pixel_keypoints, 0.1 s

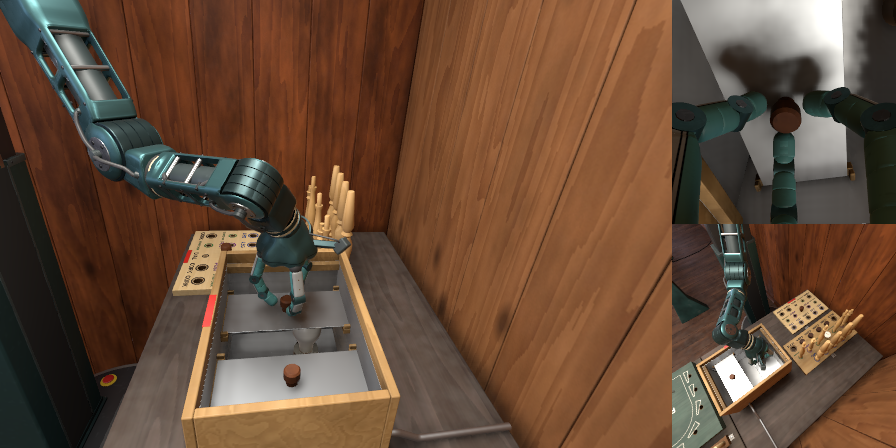R -89 134 620, -7 89 45, -53 35 -77, 32, tips 0 -24 152, 22 13 152, -20 12 152. Base. Camera 557, 8 -90 -44

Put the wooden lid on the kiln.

R450518495460594499439619492t500499500i499500501m499500500
